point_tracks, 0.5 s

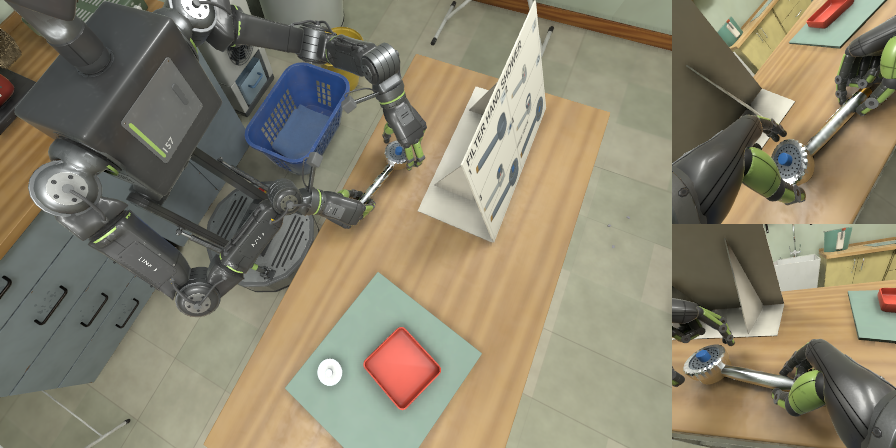R 73 -66 833, 50 -28 82, 77 57 -28, 9, tips 16 30 124, 16 65 125, 6 44 68, -9 40 61, -21 39 55. L 161 -184 833, 9 33 94, -60 -73 32, 82, tips 15 2 125, 24 -95 126, 6 -95 125, -10 -40 66, -21 -40 60. Base. Camera 783, -9 -33 -94
0: (340.8, 208.7, 0.734)
1: (359.1, 194.1, 0.837)
2: (368.1, 200.3, 0.829)
3: (0.016, 0.030, 0.124)
4: (0.016, 0.065, 0.125)
5: (0.006, 0.044, 0.068)
6: (-0.009, 0.040, 0.061)
7: (-0.021, 0.039, 0.055)
10: (403.1, 121.3, 0.720)
11: (385.2, 137.8, 0.849)
12: (411.8, 164.2, 0.816)
13: (0.015, 0.002, 0.125)
14: (0.024, -0.095, 0.126)
15: (0.006, -0.095, 0.125)
16: (-0.010, -0.040, 0.066)
17: (-0.021, -0.040, 0.060)
base: (0.000, 0.000, 0.000)

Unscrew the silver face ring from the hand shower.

0: (340.8, 208.6, 0.733)
1: (360.5, 194.9, 0.834)
2: (366.8, 199.2, 0.829)
3: (0.017, 0.040, 0.122)
4: (0.017, 0.055, 0.123)
5: (0.006, 0.045, 0.063)
6: (-0.010, 0.041, 0.056)
7: (-0.021, 0.040, 0.052)
10: (403.1, 121.3, 0.720)
11: (386.2, 138.9, 0.848)
12: (410.6, 163.1, 0.818)
13: (0.015, -0.002, 0.125)
14: (0.024, -0.091, 0.126)
15: (0.006, -0.090, 0.125)
17: (-0.021, -0.040, 0.059)
